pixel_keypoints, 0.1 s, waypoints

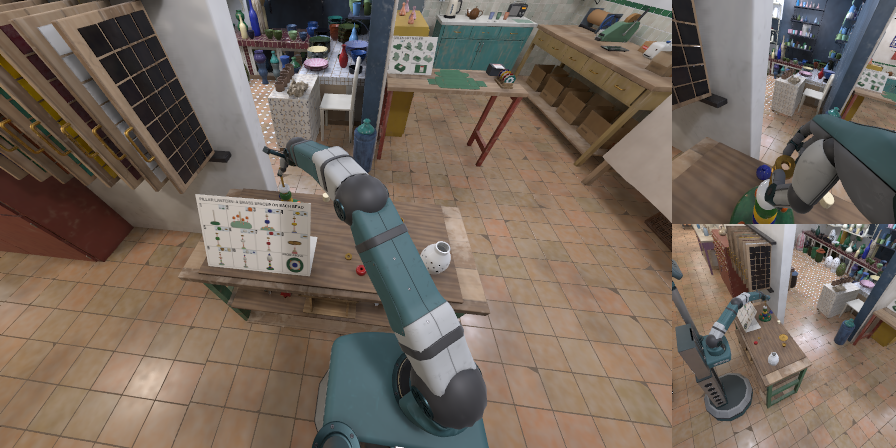R -217 -213 887, -50 50 71, 10 -78 62, 13, tips 17 27 107, 18 65 108, 6 44 65. Base. Head 7 52. Camera 847, 0 -62 -79

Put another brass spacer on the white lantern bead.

R452388513441422517443419507t500503499i501495498m500500500 B500500500 E497500
